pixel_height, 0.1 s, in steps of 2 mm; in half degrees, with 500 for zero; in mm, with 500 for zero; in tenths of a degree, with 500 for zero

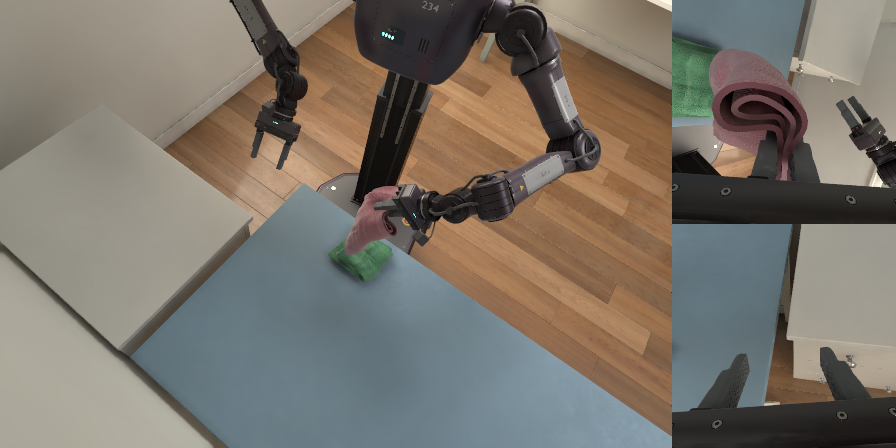R -102 971 738, -29 74 -60, -90 0 43, 70. L 194 902 553, -67 67 32, -60 -74 29, 10. Base. Camera 1940, 8 87 49, 100 -9 0

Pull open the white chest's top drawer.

R266158485 L380208519499501500495 B488443483
